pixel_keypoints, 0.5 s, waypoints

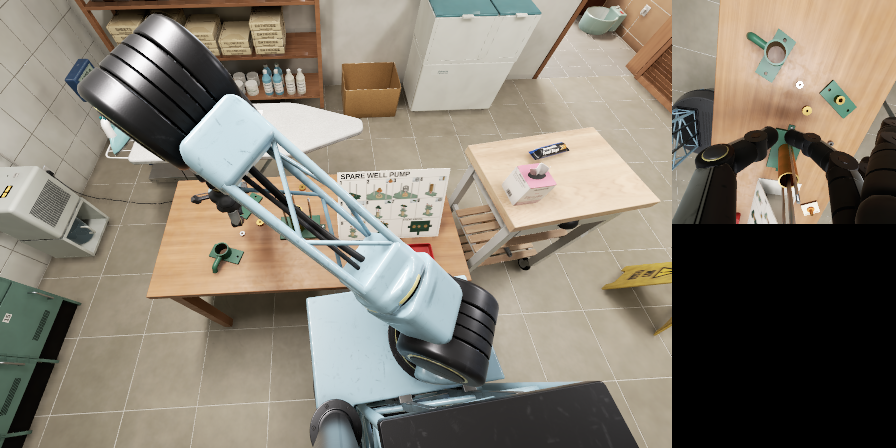R -336 -34 989, -1 45 89, -25 -87 43, 7, tips 0 -20 174, 30 123 159, 0 11 173, -30 118 163. Base. Camera 1880, 0 -49 -87

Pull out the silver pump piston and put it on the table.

R445412483451453481451436490t500494502i500502498m500513505r500504496 B500500500
